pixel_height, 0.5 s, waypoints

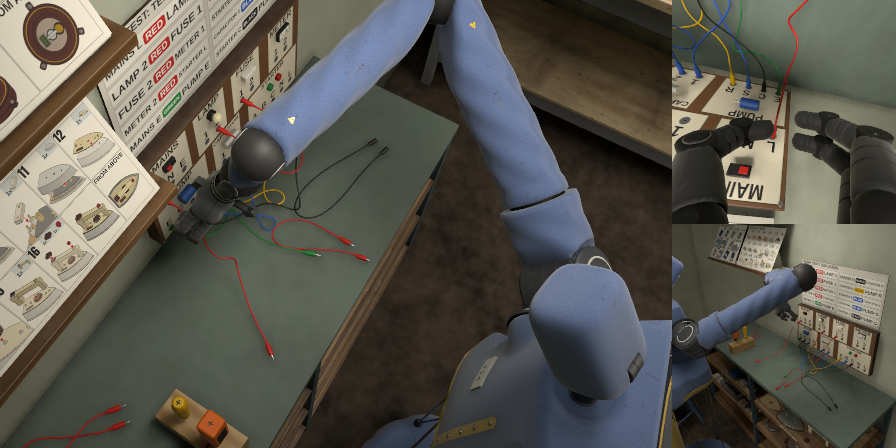R -209 1193 673, -44 88 20, -35 5 -94, 22, tips 0 -23 159, 15 21 160, -15 21 160. Base. Camera 1489, 6 87 48, 100 -7 0

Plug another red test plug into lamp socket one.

R216249241520428478499t500500500i500500500m500501500 B500500500
